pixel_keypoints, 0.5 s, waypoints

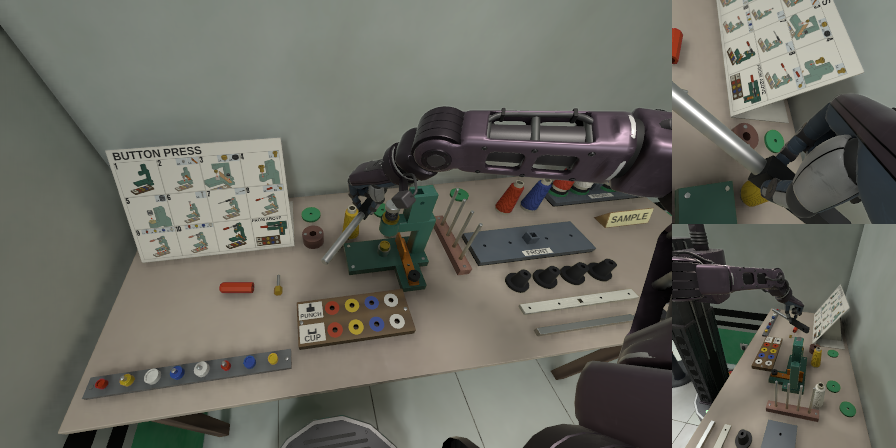R 55 -32 515, 5 61 79, -83 -42 38, 3, tips 12 28 104, 13 50 105, 6 38 53, -9 36 47, -18 35 42. Base. Camera 601, 0 -67 -75

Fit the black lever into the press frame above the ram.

R525379519528462511522455513t504523490i505477489m500499501r500500500l500500500 B500500500
